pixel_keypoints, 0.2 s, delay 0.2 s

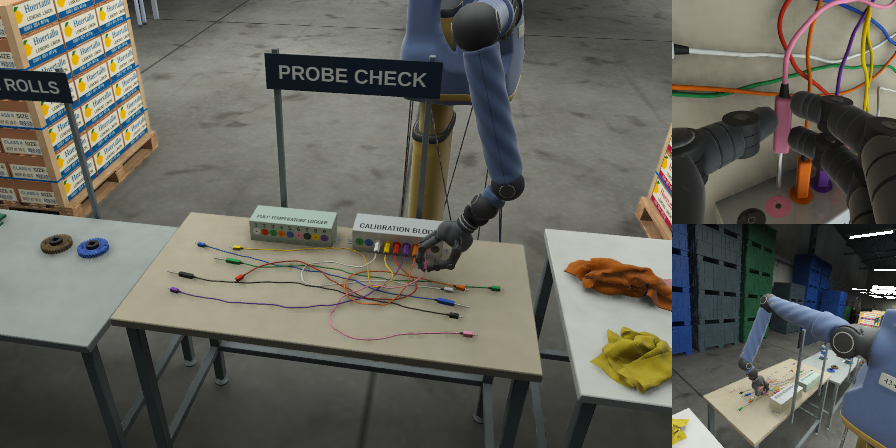R 279 121 1790, -53 65 55, -82 -56 -14, 7, tips 0 -16 175, 15 14 177, -15 14 178. Base. Camera 1123, 0 -84 -54

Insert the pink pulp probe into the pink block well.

R614518505592558504587554505t500530484i500477489m500475488 B500500500
